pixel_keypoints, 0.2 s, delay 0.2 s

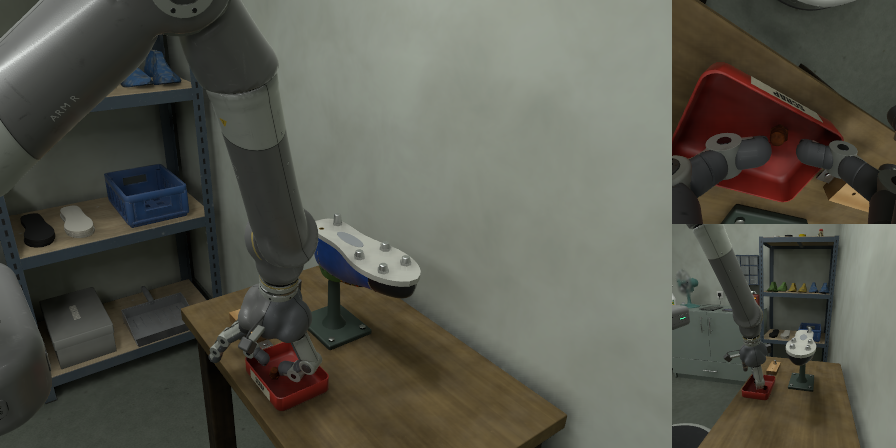R -107 244 953, -10 82 57, -89 -33 32, 20, tips 0 -23 158, 30 99 174, 0 20 160, -30 106 172. Camera 644, 0 -91 -41

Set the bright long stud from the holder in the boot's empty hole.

R432601519439690509422669521t500498500i500524484m500502500r500517486
